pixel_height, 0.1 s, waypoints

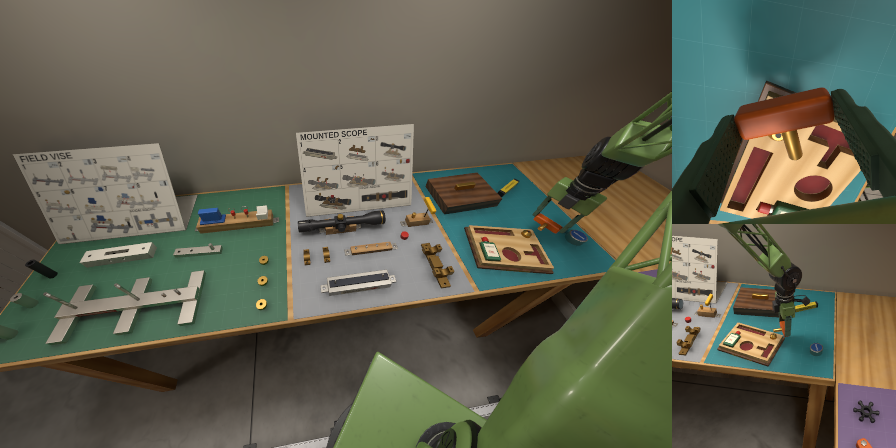R 704 591 519, 1 100 0, 54 0 -84, 75. Base. Camera 680, 0 76 65, 100 0 0

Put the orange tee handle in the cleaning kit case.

R549239081500562501489 B500500500
